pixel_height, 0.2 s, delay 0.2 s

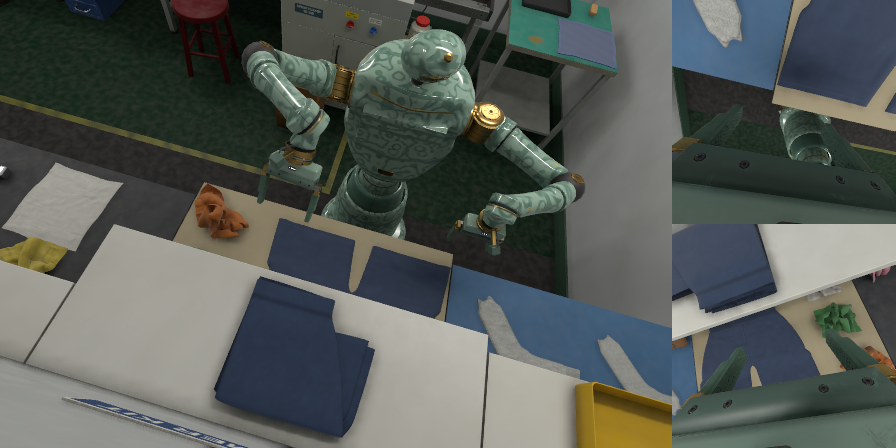R -43 765 432, -21 81 -55, -93 0 36, 110. L 513 991 469, 0 100 0, -97 0 25, 110. Base. Camera 1198, 9 89 46, 99 -10 0

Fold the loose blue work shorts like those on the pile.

R284209417 L468241205500500500500 B500500500
